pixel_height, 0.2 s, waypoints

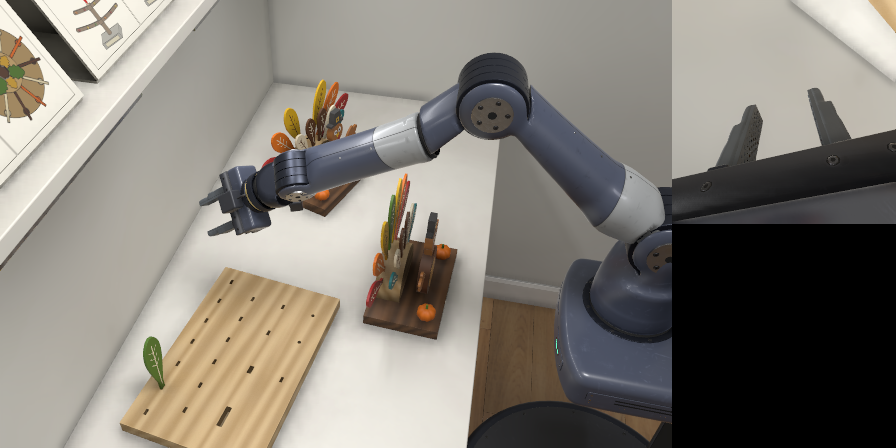R -229 846 938, -73 63 26, 29 63 -72, 47. Base. Camera 1096, 0 68 74, 100 0 0

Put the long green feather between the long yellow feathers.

R202229244529476490500 B500500500
